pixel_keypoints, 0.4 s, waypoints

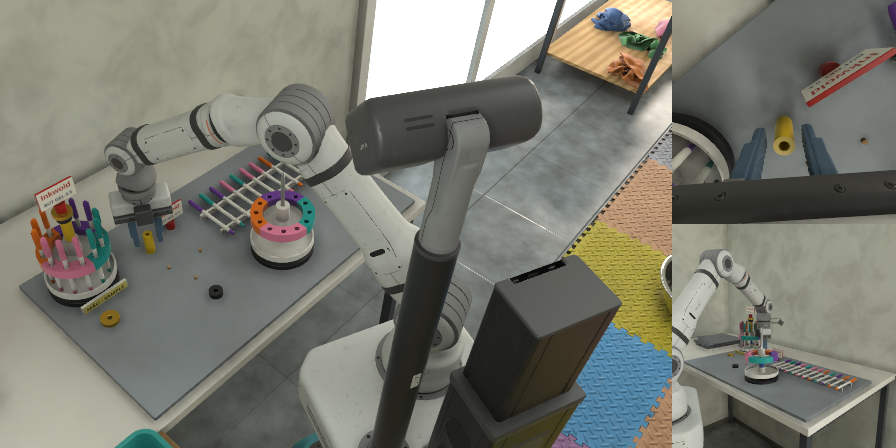R -386 27 1330, -6 71 70, 94 -21 29, 36. Base. Camera 1033, 6 -71 -70

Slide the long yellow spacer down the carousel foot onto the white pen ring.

R304456502304523504321517500 B500500500
